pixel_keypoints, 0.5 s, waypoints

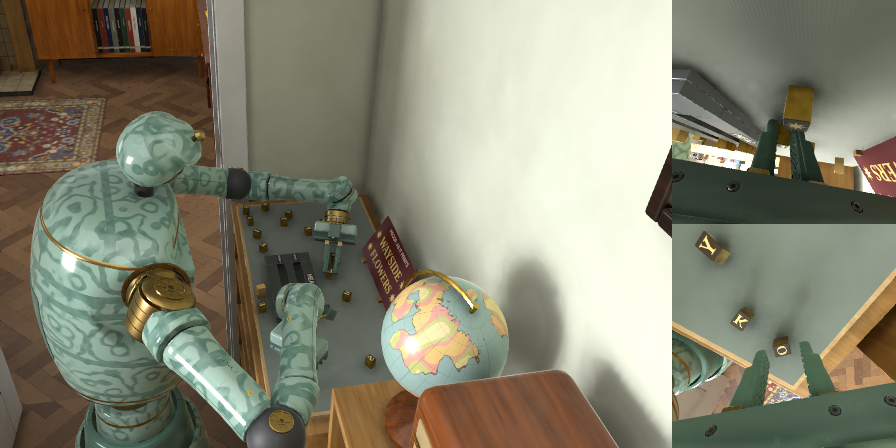R -79 321 1338, -5 82 58, 86 33 -39, 35. L -14 119 1687, -12 97 -20, 99 11 -7, 15. Base. Camera 1941, 5 -82 -58

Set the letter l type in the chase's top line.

R463666500 L500501501498568501488565501 B500500500
